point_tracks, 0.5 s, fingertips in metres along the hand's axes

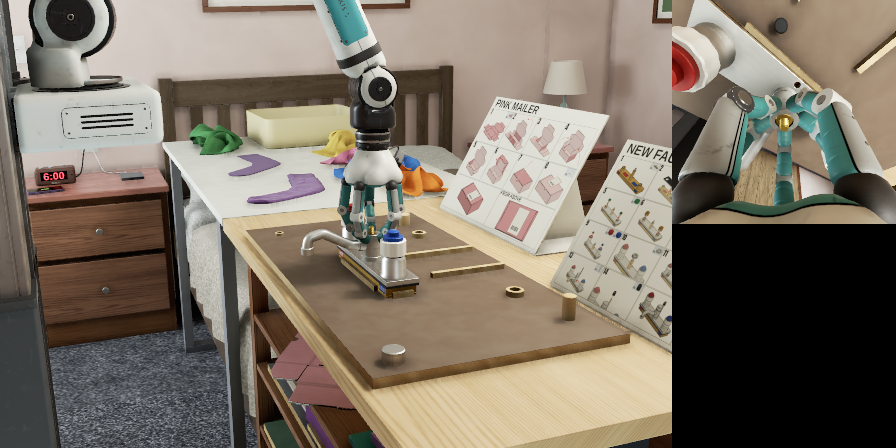R 64 15 1349, 1 97 24, 8 23 -97, 27, tips 0 -17 145, 17 -6 145, 14 16 146, -14 20 146, -20 -7 146. Base. Camera 457, -2 -97 -26
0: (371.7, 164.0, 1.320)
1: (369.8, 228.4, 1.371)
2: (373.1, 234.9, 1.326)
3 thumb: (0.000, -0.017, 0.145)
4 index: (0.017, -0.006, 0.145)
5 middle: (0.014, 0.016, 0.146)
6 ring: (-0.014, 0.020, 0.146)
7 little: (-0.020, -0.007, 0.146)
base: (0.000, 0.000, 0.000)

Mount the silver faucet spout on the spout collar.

0: (371.2, 161.6, 1.318)
1: (369.0, 226.0, 1.371)
2: (372.5, 233.0, 1.322)
3 thumb: (0.000, -0.020, 0.144)
4 index: (0.019, -0.006, 0.145)
5 middle: (0.016, 0.018, 0.146)
6 ring: (-0.014, 0.022, 0.146)
7 little: (-0.021, -0.008, 0.146)
